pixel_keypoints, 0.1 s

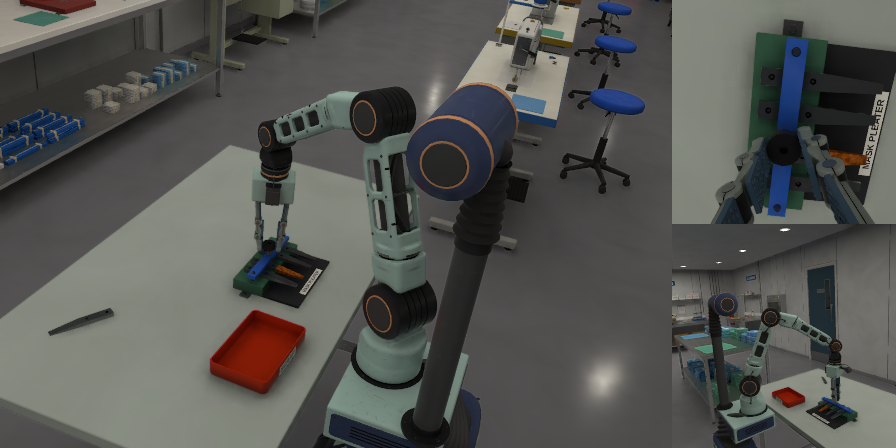R -160 41 1624, -11 85 52, 99 8 9, 30. Base. Camera 1828, 12 -85 -51

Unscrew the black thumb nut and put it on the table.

R427448498421512500428514497 B500500500
